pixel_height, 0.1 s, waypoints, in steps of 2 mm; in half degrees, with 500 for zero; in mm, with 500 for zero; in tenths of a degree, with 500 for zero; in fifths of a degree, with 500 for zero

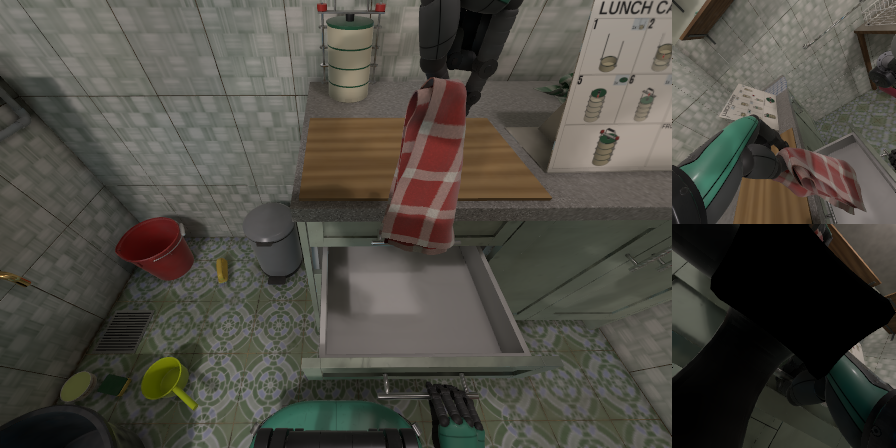R 196 603 59, 0 53 85, 1 -85 53, 0, tips 15 46 122, 19 53 125, 5 45 123, -12 50 121, -26 61 109. L 120 113 257, 22 98 1, -97 22 -10, 0, tips 17 -41 125, 20 -55 127, 6 -45 63, -10 -43 56, -22 -42 51. Base. Head 0 40. Camera 1246, 0 77 64, 100 0 0

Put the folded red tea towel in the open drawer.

R431391322500500500500t504526486i501481491m500495497r500499499l500498499 L475129558500501500501t499481492i499519492m500501501r500500500l500500500 B500499500 E495500
